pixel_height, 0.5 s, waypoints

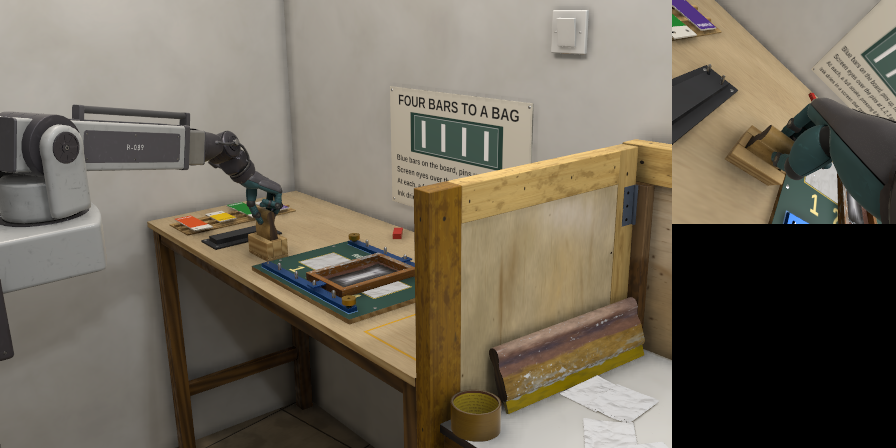R -203 546 1856, 0 100 0, 82 0 57, 10, tips 15 34 122, 23 58 122, 6 58 122, -8 29 72, -16 30 63. Base. Camera 645, -1 29 96, 100 4 0

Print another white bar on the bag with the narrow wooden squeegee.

R275196157498500502490t504527487i498488496m499487494r500498494l500501496 B500500500
